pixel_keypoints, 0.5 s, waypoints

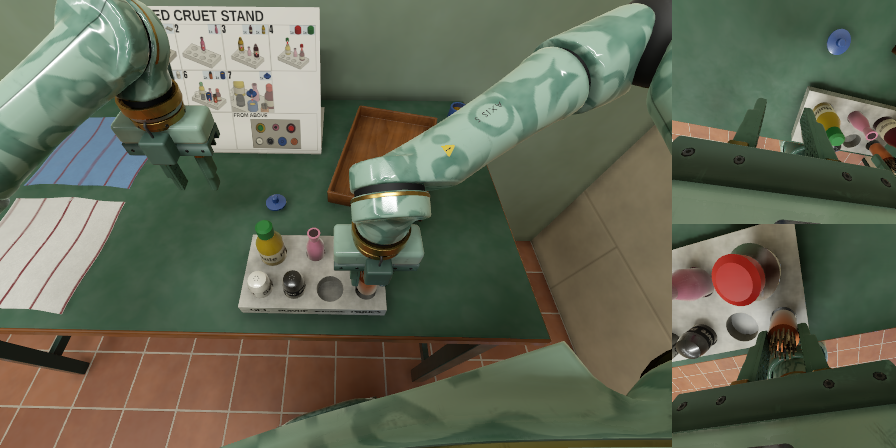R 53 85 472, 0 56 83, 100 1 0, 33. L -220 -68 470, 0 56 83, 100 1 -1, 42. Base. Head -15 56. Camera 1327, 0 -56 -83

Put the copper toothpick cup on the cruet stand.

R541522509516580507546580507 L324338503381435502342434502 B500500500
